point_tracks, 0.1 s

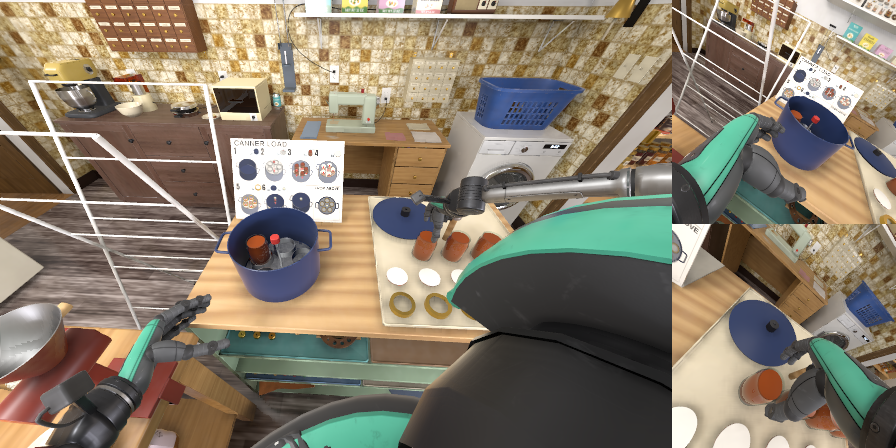R 286 11 671, 3 72 69, 14 -68 71, 72, tips 15 3 125, 24 90 126, 6 91 126, -10 40 66, -21 39 60. L -235 184 424, 68 -4 74, 63 54 -56, 90, tips 15 6 124, 21 -99 126, 4 -100 125, -12 -100 122, -28 -100 105. Base. Head -32 42. Camera 599, 1 -73 -68
0: (442.6, 194.1, 0.588)
1: (433.3, 237.9, 0.638)
2: (428.3, 216.4, 0.704)
3: (0.015, 0.003, 0.125)
4: (0.024, 0.090, 0.126)
5: (0.006, 0.091, 0.126)
6: (-0.010, 0.040, 0.066)
7: (-0.021, 0.039, 0.060)
10: (124.3, 348.6, 0.335)
11: (221.3, 344.5, 0.393)
12: (202.2, 299.0, 0.454)
13: (0.015, 0.006, 0.124)
14: (0.021, -0.099, 0.126)
15: (0.004, -0.100, 0.125)
16: (-0.012, -0.100, 0.122)
17: (-0.028, -0.100, 0.105)
base: (0.000, 0.000, 0.000)
head: (-0.550, 0.739)

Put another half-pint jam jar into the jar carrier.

0: (441.1, 199.1, 0.601)
1: (432.1, 241.8, 0.650)
2: (427.2, 220.3, 0.716)
6: (-0.010, 0.040, 0.065)
7: (-0.021, 0.039, 0.059)
10: (124.2, 348.6, 0.336)
11: (221.2, 344.5, 0.393)
12: (202.1, 299.0, 0.455)
17: (-0.028, -0.099, 0.104)
